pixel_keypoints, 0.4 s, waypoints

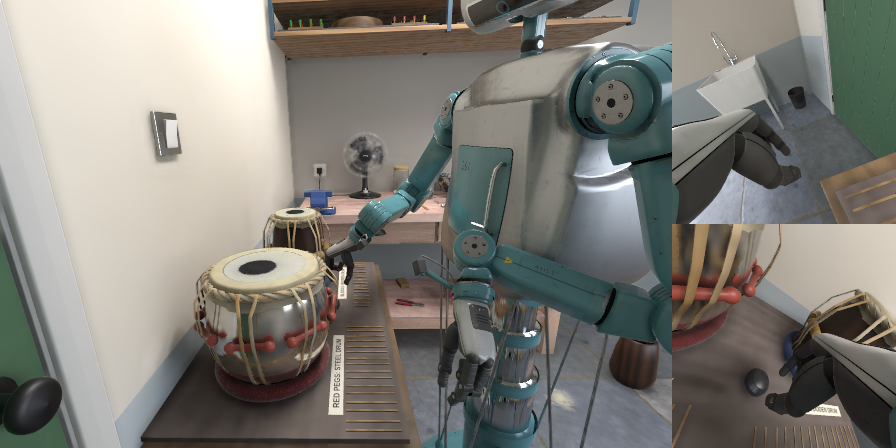R 10 161 947, 3 96 27, -88 -11 47, 19, tips 15 23 124, 16 71 125, 6 44 74. L 176 255 505, -31 92 22, -11 -27 96, 11, tips 15 -29 125, 15 -65 126, 6 -44 74. Base. Camera 526, -3 -96 -27

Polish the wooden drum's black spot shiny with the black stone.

R501522503510582500496578504t500500500i500500500m500500501 L643642504607732499614750508t500500500i500500500m500500500 B499498499
